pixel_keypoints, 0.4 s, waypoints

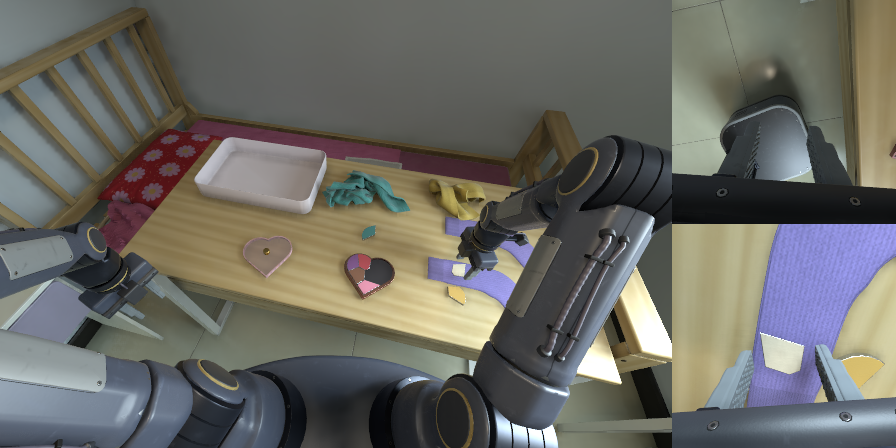R 371 121 803, 0 60 80, 5 80 -60, 56. L -408 172 605, 0 60 80, 49 -70 53, 43. Base. Camera 748, 0 -60 -80

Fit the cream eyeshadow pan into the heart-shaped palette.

R640532518 L278579500 B500500500
